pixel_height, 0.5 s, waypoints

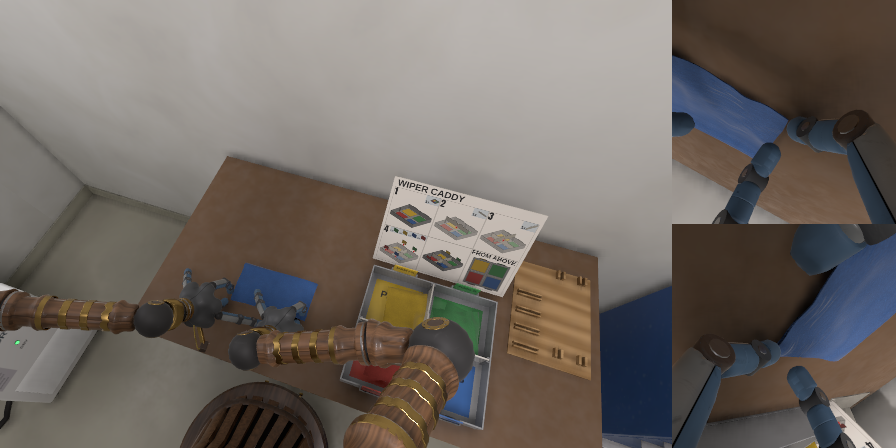R -108 1057 256, 30 84 45, 47 -54 70, 16, tips 0 -18 179, 146 0 157, 0 18 179, -146 0 157. L -331 1060 323, 29 85 44, -47 53 -70, 16, tips 0 18 179, 143 0 160, 0 -18 179, -146 0 158. Base. Camera 1090, 0 88 48, 100 0 0

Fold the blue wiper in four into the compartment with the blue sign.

R295323034492500505501t500500500i500500500m500500500r500500500 L222300033493500505499t500500500i504500496m500500500r500500500 B500500500
